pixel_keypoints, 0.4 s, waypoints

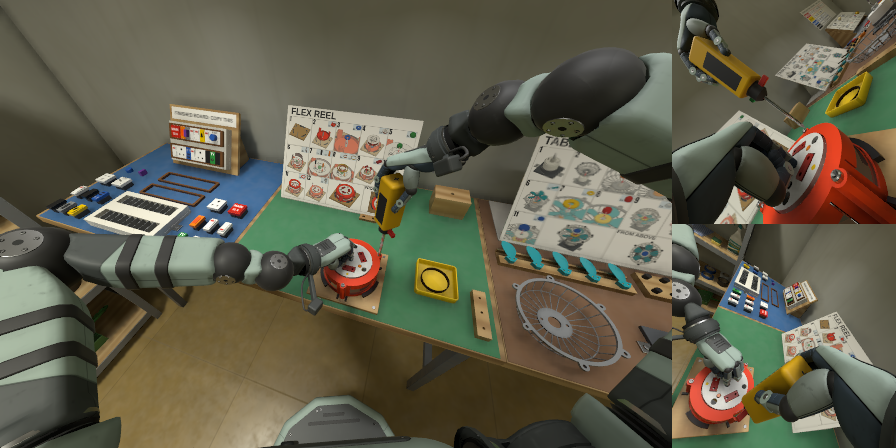R 103 -45 423, -15 77 62, -63 -55 54, 33, tips 24 19 104, 15 66 105, 2 63 105, -11 60 101. L 33 82 540, 41 36 84, -67 74 1, 0, tips 18 -37 68, 14 -40 104, 5 -36 62, -9 -34 56. Base. Camera 521, 0 -69 -72

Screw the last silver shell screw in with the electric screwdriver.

R575367499560471509545455490t492536484i501475493m501490497r501495499 L491532517510557514515549514t500500500i500505498m500500500r500500500 B500500500
